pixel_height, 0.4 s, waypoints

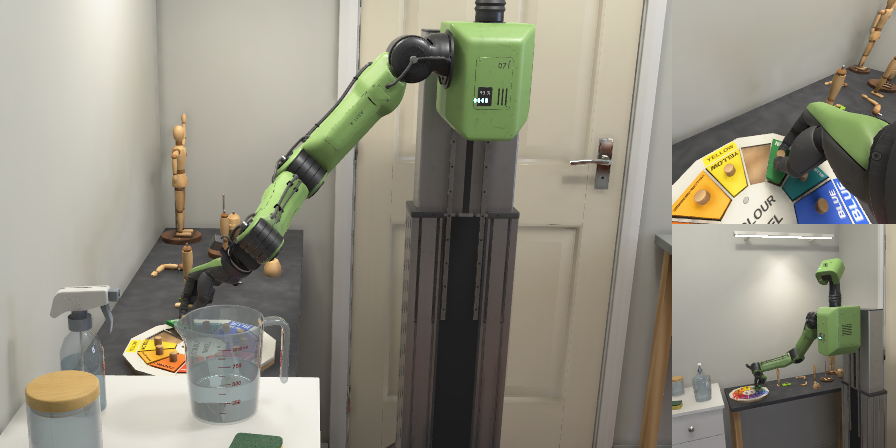R -277 601 1512, -41 87 -27, -54 1 84, 2, tips 16 34 124, 16 57 125, 6 45 63, -10 43 56. Base. Camera 651, 1 26 97, 100 -2 0

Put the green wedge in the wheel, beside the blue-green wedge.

R185319040503497498498t501512496i502488495m500499501r500500500 B500500500
